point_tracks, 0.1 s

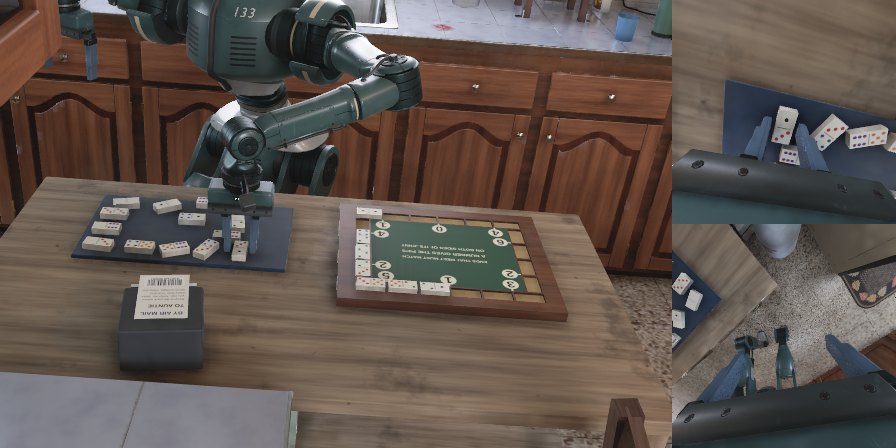R -544 -321 1653, -7 86 50, -88 -29 38, 110. L -172 37 1456, -7 86 50, -100 -7 -3, 35. Base. Camera 1647, 7 -86 -50
0: (62.8, 7.4, 1.594)
1: (92.8, 73.0, 1.628)
2: (45.0, 59.2, 1.678)
10: (240.5, 184.4, 1.396)
11: (224.2, 242.5, 1.455)
12: (254.6, 244.6, 1.457)
base: (0.000, 0.000, 0.000)

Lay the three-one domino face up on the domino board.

0: (62.8, 7.5, 1.594)
1: (92.8, 73.1, 1.628)
2: (45.0, 59.3, 1.678)
10: (240.5, 184.6, 1.396)
11: (229.1, 243.0, 1.456)
12: (249.6, 244.5, 1.457)
